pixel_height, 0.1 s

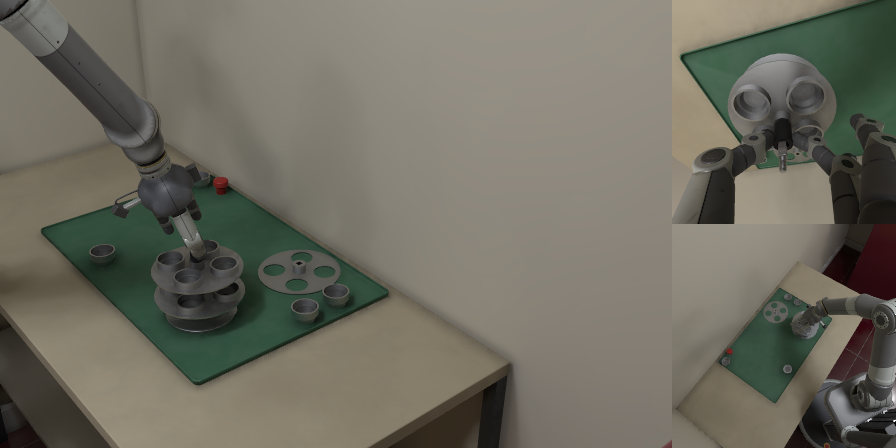R -267 832 1403, 28 95 16, -40 -3 92, 19, tips 0 -23 175, 30 95 176, 0 19 177, -30 95 176. Base. Camera 999, 0 49 87, 100 0 0

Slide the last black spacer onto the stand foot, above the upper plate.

R193243165500500499485t500516494i500501500m500477491
